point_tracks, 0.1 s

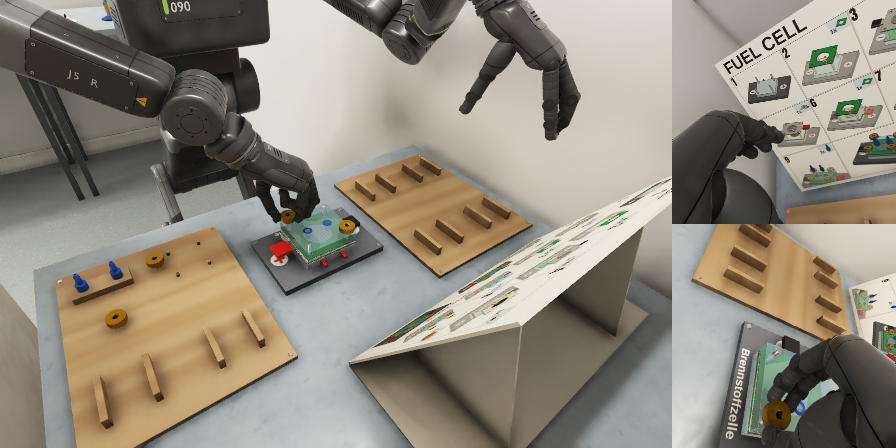R -79 -18 618, -3 77 64, 96 -16 23, 17, tips 15 29 124, 24 61 125, 6 62 125, -10 40 59, -21 40 54. L 235 -146 515, -3 77 64, -80 -40 44, 96, tips 15 12 123, 21 -106 124, 4 -106 125, -13 -107 122, -28 -105 102. Base. Camera 446, 3 -77 -64
0: (282.4, 146.5, 0.541)
1: (275.6, 213.9, 0.614)
2: (297.9, 210.5, 0.622)
3: (0.015, 0.029, 0.124)
4: (0.024, 0.061, 0.125)
5: (0.006, 0.062, 0.125)
6: (-0.010, 0.040, 0.059)
7: (-0.021, 0.040, 0.054)
10: (540.8, 18.4, 0.438)
11: (466.5, 105.2, 0.540)
12: (552.0, 128.7, 0.490)
13: (0.015, 0.012, 0.123)
14: (0.021, -0.106, 0.124)
15: (0.004, -0.106, 0.125)
16: (-0.013, -0.107, 0.122)
17: (-0.028, -0.105, 0.102)
base: (0.000, 0.000, 0.000)

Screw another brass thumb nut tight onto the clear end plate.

0: (281.9, 145.7, 0.541)
1: (279.7, 211.7, 0.617)
2: (293.2, 211.3, 0.619)
3: (0.017, 0.045, 0.119)
4: (0.022, 0.052, 0.122)
5: (0.006, 0.053, 0.122)
6: (-0.010, 0.040, 0.058)
7: (-0.021, 0.040, 0.053)
10: (540.4, 18.6, 0.439)
11: (466.3, 105.2, 0.541)
12: (551.7, 128.7, 0.490)
16: (-0.013, -0.106, 0.122)
